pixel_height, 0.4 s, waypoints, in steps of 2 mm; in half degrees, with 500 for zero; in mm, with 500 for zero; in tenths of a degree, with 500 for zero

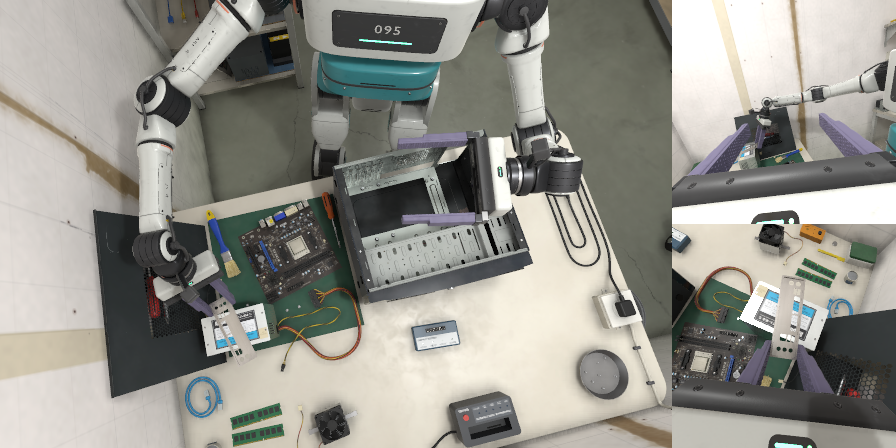R -285 942 22, 21 91 -37, -87 0 -50, 47. L 118 649 227, -100 7 -2, -2 0 100, 128. Base. Camera 1802, -1 97 22, 100 1 0

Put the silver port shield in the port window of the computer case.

R217297447500500500490
